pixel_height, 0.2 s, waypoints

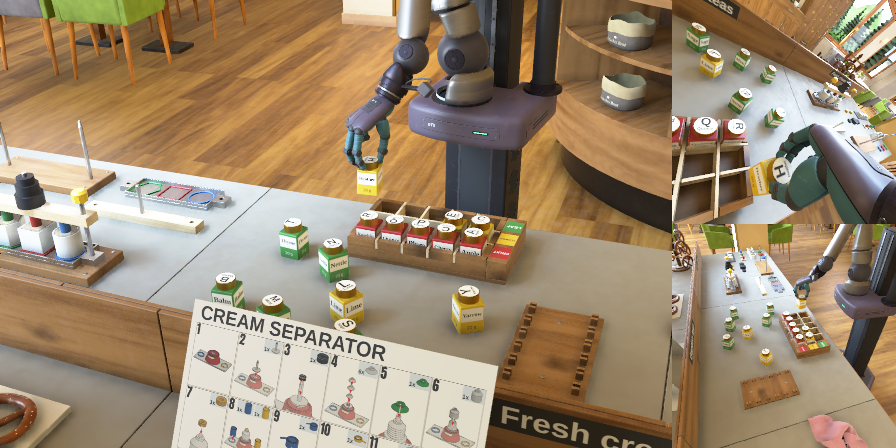R 38 722 1600, -1 100 1, -88 -1 -47, 31, tips 15 21 124, 24 67 125, 6 67 125, -10 42 56, -22 41 52. Base. Camera 881, -2 48 88, 100 5 0

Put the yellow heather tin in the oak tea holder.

R392162171499505499485t501514497i499493498m500492498r500501499l500500500 B500500500
